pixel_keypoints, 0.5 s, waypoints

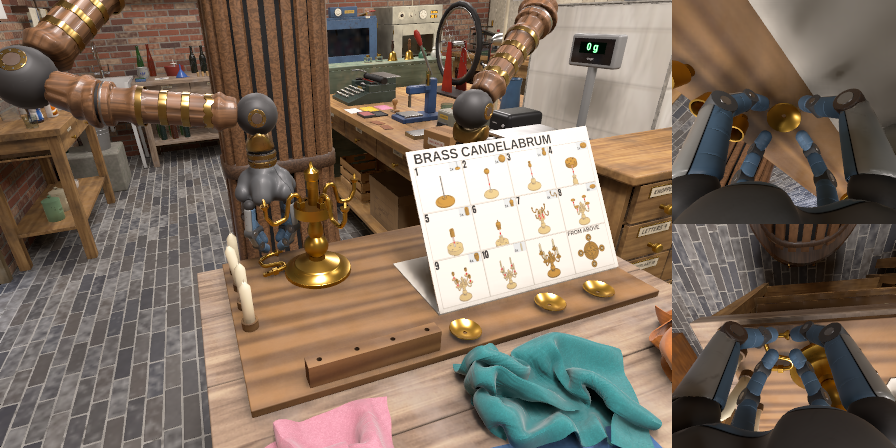R -144 37 972, 4 90 44, 86 19 -47, 31, tips 0 -26 179, 26 0 179, 0 25 179, -26 0 179. L 301 9 1035, 4 90 44, 44 38 -81, 64, tips 0 41 179, 42 0 179, 0 -42 179, -41 0 179. Base. Camera 515, -4 -90 -44

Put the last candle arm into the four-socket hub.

R435466517429534514451540517i500500500m500500500r500500499 L628435500636516497611494503t500500500i501500499m500500500r500500500 B500500500
